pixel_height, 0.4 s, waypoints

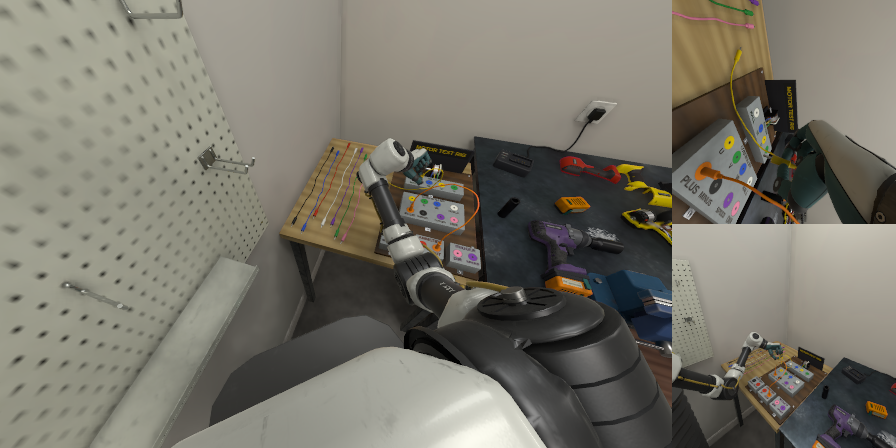R 286 506 555, 71 69 -15, 21 -1 98, 0, tips 18 36 106, 19 56 108, 6 45 62, -10 43 56, -22 42 51. Base. Head -22 53. Camera 666, 0 81 59, 100 0 0

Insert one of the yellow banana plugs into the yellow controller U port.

R420189095501511486500t502515491i503485490m500500500r500499500l500500500 B500500500
